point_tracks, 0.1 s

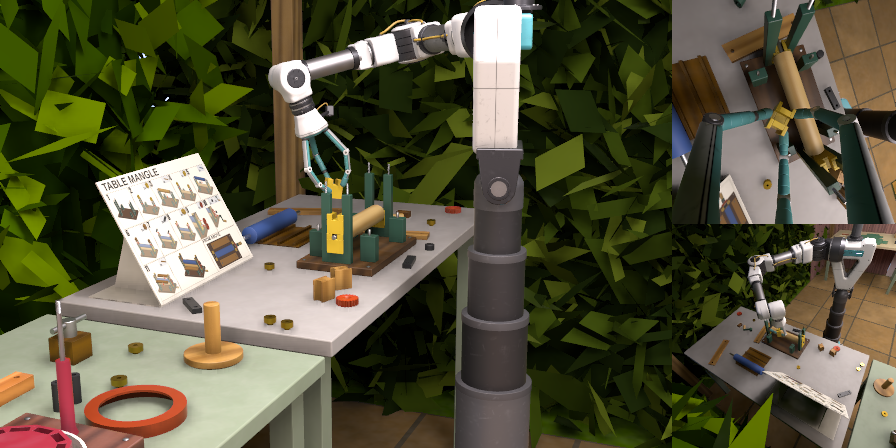R -5 -97 2334, 36 88 31, 30 20 -93, 33, tips 0 -26 199, 19 10 199, -18 10 199. Base. Camera 634, -1 -97 -24
0: (315.8, 141.1, 2.297)
1: (330.1, 182.8, 2.358)
2: (336.3, 186.2, 2.309)
3: (0.000, -0.026, 0.199)
4: (0.019, 0.010, 0.199)
5: (-0.018, 0.010, 0.199)
base: (0.000, 0.000, 0.000)

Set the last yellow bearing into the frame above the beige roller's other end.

0: (331.0, 128.5, 2.330)
1: (349.4, 170.5, 2.375)
2: (351.1, 172.6, 2.338)
3: (0.000, -0.015, 0.197)
4: (0.013, 0.002, 0.196)
5: (-0.013, 0.002, 0.197)
